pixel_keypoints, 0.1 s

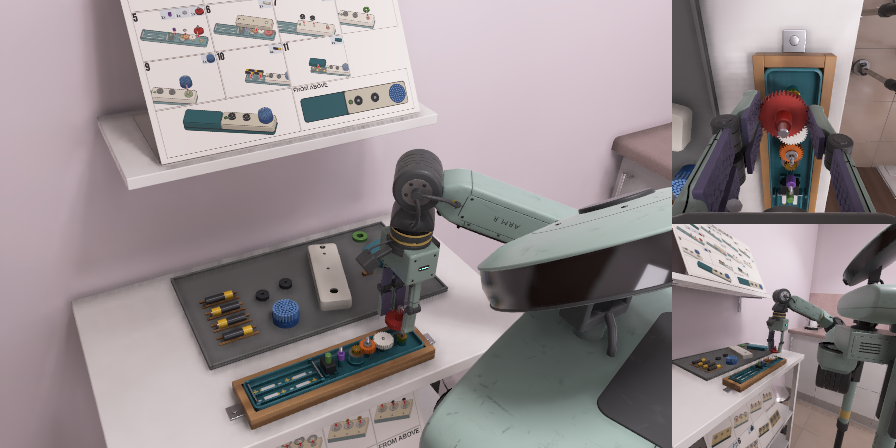R 103 142 1007, -5 83 56, 46 52 -72, 39. Base. Camera 1611, 1 -83 -55

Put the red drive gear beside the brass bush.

R573550501558624498576654502 B500500500
